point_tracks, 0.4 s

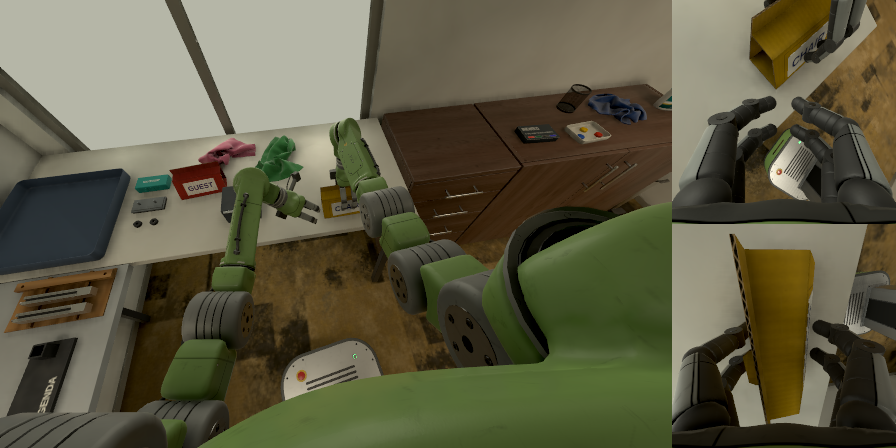R 36 -90 897, 3 66 75, 19 73 -66, 64, tips 18 -40 146, 18 40 146, -18 40 146, -18 -40 146. L -82 -34 804, 49 24 84, 78 29 -55, 16, tips 18 16 147, 18 -17 147, -18 -16 146, -18 16 147. Base. Head -18 58. Camera 757, 0 -52 -85
0: (344.8, 171.2, 0.807)
1: (342.6, 190.7, 0.925)
2: (347.5, 206.1, 0.870)
3: (0.018, -0.040, 0.146)
4: (0.018, 0.040, 0.146)
5: (-0.018, 0.040, 0.146)
6: (-0.018, -0.040, 0.146)
10: (285.8, 200.9, 0.704)
11: (314.1, 214.1, 0.794)
12: (306.0, 211.2, 0.814)
13: (0.018, 0.016, 0.147)
14: (0.018, -0.017, 0.147)
15: (-0.018, -0.016, 0.146)
16: (-0.018, 0.016, 0.147)
base: (0.000, 0.000, 0.000)
head: (-0.308, 1.018)

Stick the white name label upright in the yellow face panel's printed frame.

0: (340.2, 171.9, 0.806)
1: (338.5, 191.3, 0.924)
2: (343.2, 207.0, 0.868)
3: (0.019, -0.041, 0.146)
5: (-0.018, 0.041, 0.146)
6: (-0.018, -0.041, 0.146)
10: (285.7, 200.9, 0.704)
11: (314.0, 214.1, 0.794)
12: (306.0, 211.2, 0.814)
14: (0.018, -0.016, 0.147)
15: (-0.018, -0.015, 0.147)
